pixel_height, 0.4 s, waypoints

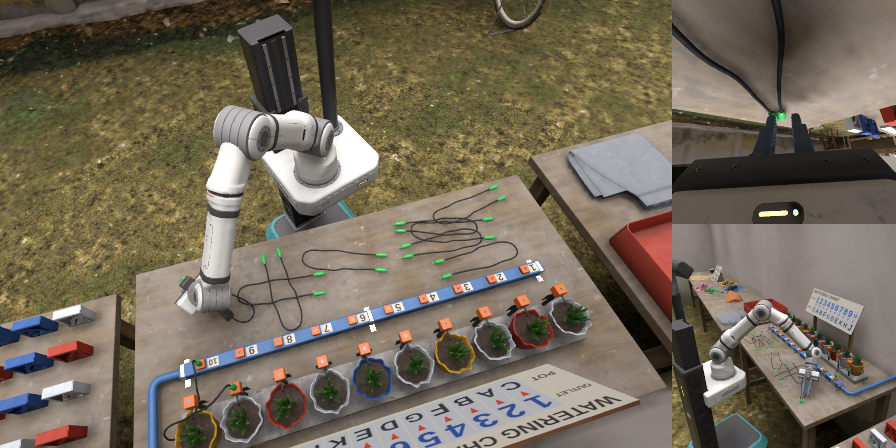R -453 934 373, -60 71 37, -51 1 -86, 19. Base. Camera 969, -4 85 52, 100 5 0

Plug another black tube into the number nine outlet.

R191290016 B500500500
